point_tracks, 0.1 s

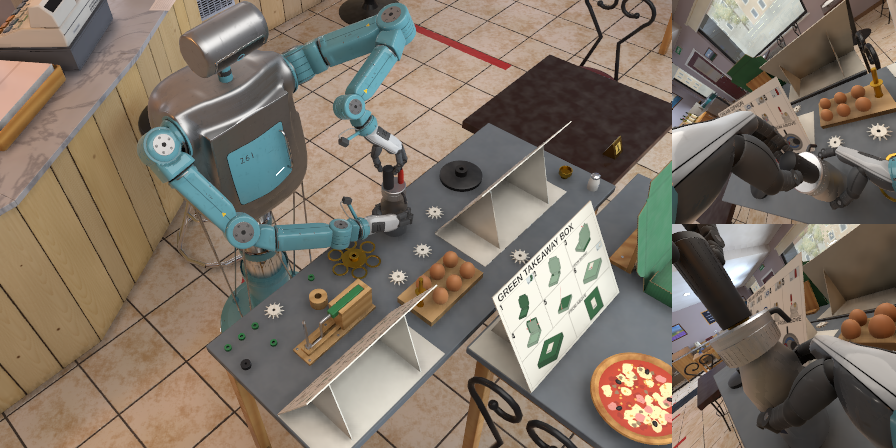R 177 -46 1935, 36 -43 83, 93 21 -29, 71, tips 15 3 125, 21 89 125, 4 91 125. L 148 -156 1804, 8 68 73, -97 -10 20, 25, tips 16 -25 124, 21 -66 126, 4 -63 125. Base. Camera 1486, -7 -68 -73
0: (381.7, 224.7, 1.835)
1: (379.0, 204.7, 1.948)
2: (407.9, 210.7, 1.922)
3: (0.015, 0.003, 0.125)
4: (0.021, 0.089, 0.125)
5: (0.004, 0.091, 0.125)
10: (386.7, 134.6, 1.716)
11: (379.7, 167.0, 1.808)
12: (395.4, 168.3, 1.799)
13: (0.016, -0.025, 0.124)
14: (0.021, -0.066, 0.126)
15: (0.004, -0.063, 0.125)
base: (0.000, 0.000, 0.000)

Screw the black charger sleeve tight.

0: (381.8, 224.8, 1.835)
1: (381.3, 205.2, 1.946)
2: (405.6, 210.3, 1.924)
3: (0.017, 0.037, 0.122)
4: (0.020, 0.068, 0.124)
5: (0.005, 0.079, 0.124)
10: (386.6, 134.6, 1.716)
11: (379.3, 167.2, 1.808)
12: (395.6, 168.1, 1.800)
13: (0.016, -0.024, 0.124)
14: (0.021, -0.067, 0.126)
15: (0.004, -0.065, 0.125)
